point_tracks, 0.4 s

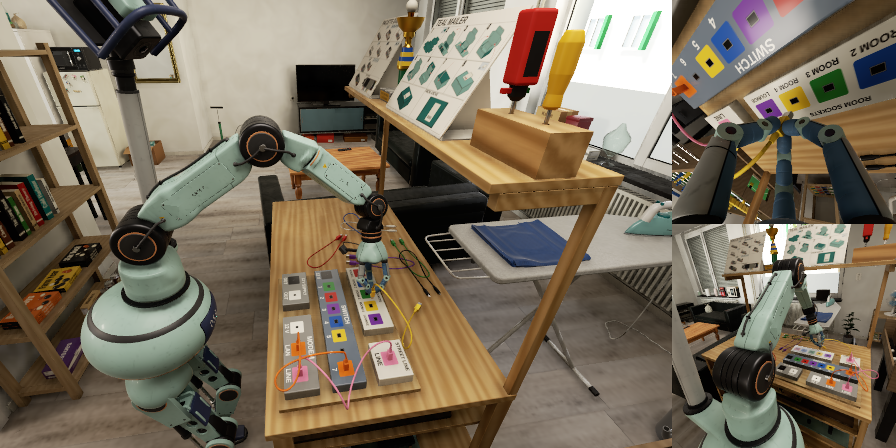R 110 193 952, 4 98 21, 78 -16 60, 5, tips 0 -13 146, 6 3 143, -10 6 145. Base. Camera 1580, 0 -87 -50
0: (370.6, 248.8, 0.927)
1: (368.4, 288.1, 0.945)
2: (374.4, 285.8, 0.960)
3: (0.000, -0.013, 0.146)
4: (0.006, 0.003, 0.143)
5: (-0.010, 0.006, 0.145)
base: (0.000, 0.000, 0.000)

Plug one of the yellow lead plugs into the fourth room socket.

0: (370.0, 250.4, 0.933)
1: (368.6, 289.4, 0.950)
2: (373.3, 287.5, 0.962)
3: (-0.001, -0.003, 0.140)
4: (0.007, 0.004, 0.144)
5: (0.001, -0.007, 0.136)
